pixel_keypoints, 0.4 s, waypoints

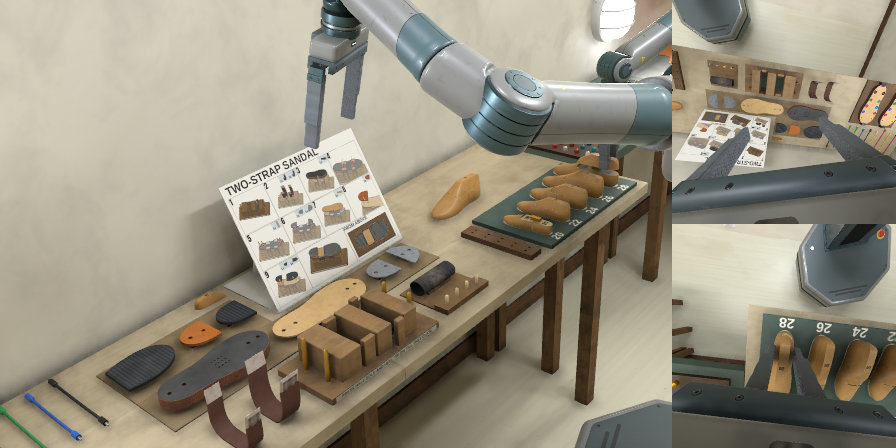R 720 -164 2248, 8 89 45, -70 37 -61, 32. L -9 -168 1446, -10 84 53, -44 44 -78, 128. Base. Camera 1001, -8 -89 -46

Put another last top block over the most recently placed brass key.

R772349502773408501765416503 L501252500474375500512329500 B500500500
